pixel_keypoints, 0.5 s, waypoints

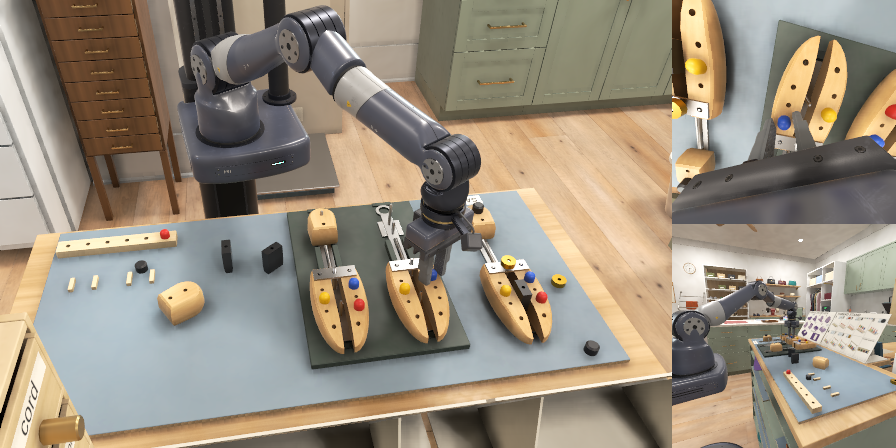R 165 82 984, -1 77 64, -77 40 -49, 27. Base. Camera 766, 1 -77 -64

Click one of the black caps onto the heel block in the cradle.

R599459472600535475580553474 B500500500
